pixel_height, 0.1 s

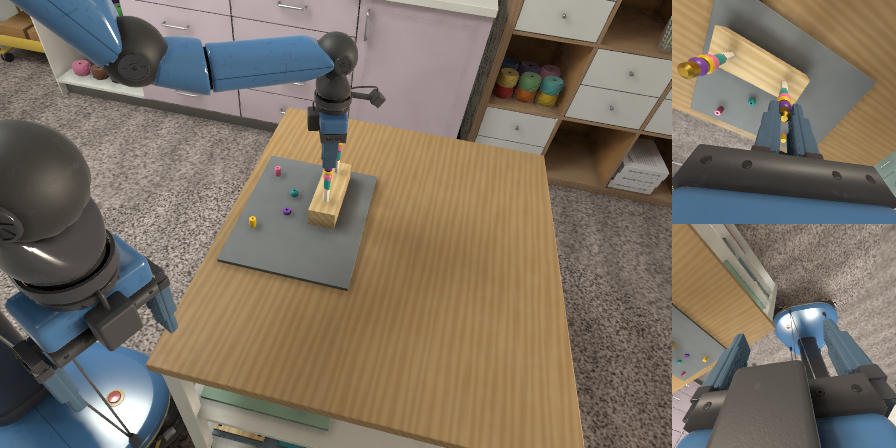R -181 427 217, 0 100 0, -60 0 -80, 94. L 26 597 749, 0 100 0, 10 0 -99, 15. Base. Camera 771, 5 73 69, 100 -7 0

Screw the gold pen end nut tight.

R119353344 L328158174500532500496 B500500500
